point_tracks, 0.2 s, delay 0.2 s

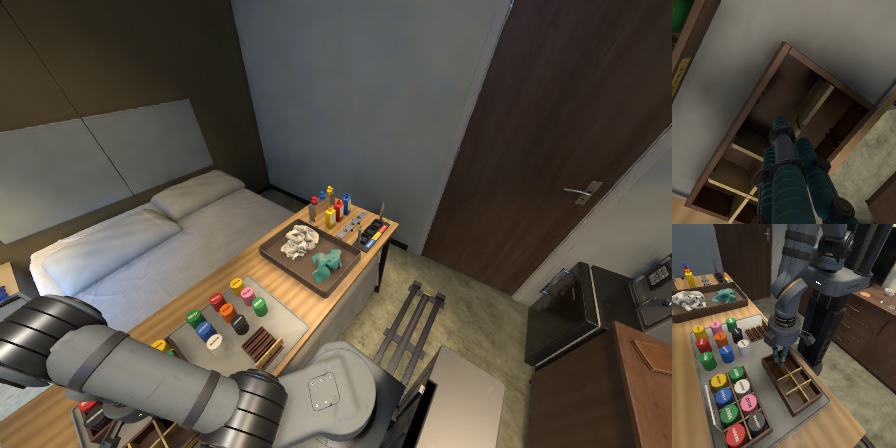R -467 526 635, -1 76 65, 79 -39 47, 23. Base. Camera 913, 0 -76 -65
0: (147.5, 397.6, 0.557)
1: (161.5, 414.5, 0.625)
2: (178.6, 402.6, 0.645)
base: (0.000, 0.000, 0.000)

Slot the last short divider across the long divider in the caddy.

0: (180.1, 376.2, 0.590)
1: (189.1, 392.6, 0.661)
2: (207.1, 385.7, 0.674)
